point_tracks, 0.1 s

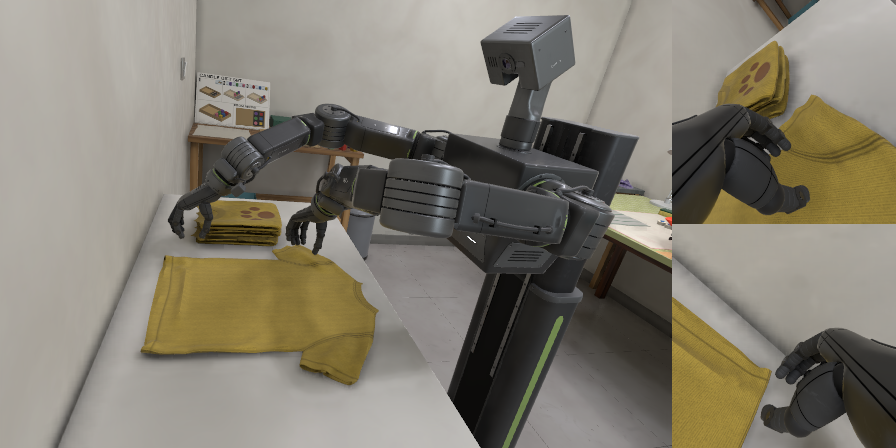R -315 21 889, -15 92 37, -96 -5 -28, 30, tips 13 20 104, 17 61 105, 4 64 105, -10 64 102, -23 65 92. L -62 49 928, -15 92 37, 63 38 -68, 40, tips 13 -16 104, 17 -67 106, 3 -70 105, -10 -69 103, -23 -70 92. Base. Camera 472, 15 -92 -37
0: (192.7, 180.4, 0.844)
1: (203.5, 233.0, 0.896)
2: (179.3, 232.0, 0.882)
3: (0.013, 0.020, 0.104)
4: (0.017, 0.061, 0.105)
5: (0.004, 0.064, 0.105)
6: (-0.010, 0.064, 0.102)
7: (-0.023, 0.065, 0.092)
10: (314.7, 195.1, 0.884)
11: (315.6, 249.9, 0.908)
12: (300.5, 239.1, 0.949)
13: (0.013, -0.016, 0.104)
14: (0.017, -0.067, 0.106)
15: (0.003, -0.070, 0.105)
16: (-0.010, -0.069, 0.103)
17: (-0.023, -0.070, 0.092)
base: (0.000, 0.000, 0.000)

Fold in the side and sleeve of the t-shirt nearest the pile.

0: (184.0, 184.7, 0.843)
1: (195.6, 237.2, 0.895)
2: (170.1, 236.2, 0.880)
3: (0.013, 0.018, 0.104)
4: (0.017, 0.062, 0.105)
6: (-0.010, 0.062, 0.102)
7: (-0.023, 0.064, 0.092)
10: (309.6, 191.5, 0.928)
11: (309.3, 243.3, 0.954)
12: (296.8, 234.0, 0.992)
13: (0.013, -0.017, 0.104)
14: (0.017, -0.065, 0.106)
15: (0.003, -0.066, 0.105)
16: (-0.010, -0.067, 0.102)
17: (-0.023, -0.069, 0.092)
